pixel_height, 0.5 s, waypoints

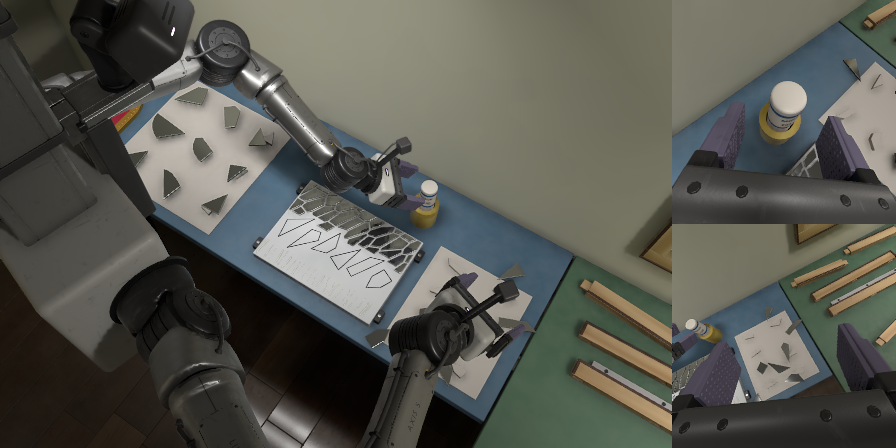R 224 943 363, 66 57 49, 59 0 -81, 94. L 150 1190 733, 83 54 10, 11 1 -99, 70. Base. Camera 1323, -1 88 48, 100 1 0

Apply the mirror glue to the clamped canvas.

R488308380 L431192100500500500484 B500500500
